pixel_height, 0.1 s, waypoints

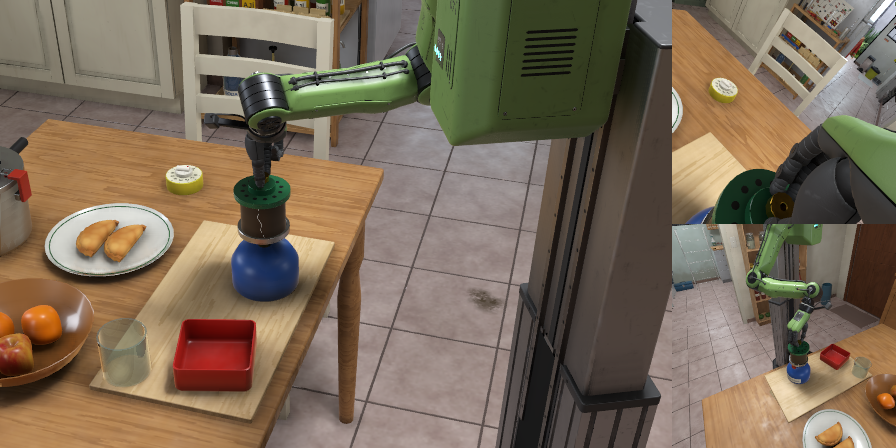R -119 839 1380, -1 100 0, 0 0 100, 19, tips 16 30 124, 23 63 125, 6 64 125, -10 40 63. Base. Camera 1086, 1 56 83, 100 -1 0

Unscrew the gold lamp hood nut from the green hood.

R261174248503449499485t501512497i499494499m500495498r500500497 B500500500
